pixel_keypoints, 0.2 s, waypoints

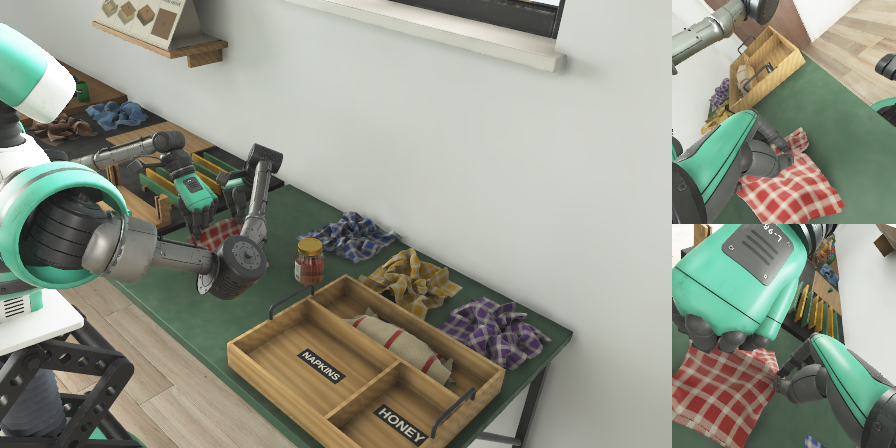R -245 -16 1511, -4 85 52, -67 -41 62, 0, tips 15 37 125, 17 51 125, 7 45 63, -10 43 56, -22 42 51. L -331 23 1438, -5 85 52, -71 -40 58, 0, tips 15 -39 125, 16 -54 126, 6 -45 63, -10 -43 56, -22 -42 51. Base. Camera 888, 5 -85 -52

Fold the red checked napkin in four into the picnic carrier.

R397412492402480492397475492t502521492i503480491m500499501r500500500l500500500 L355433491t503481492i504521491m500500500r499500501l500500500 B500500500
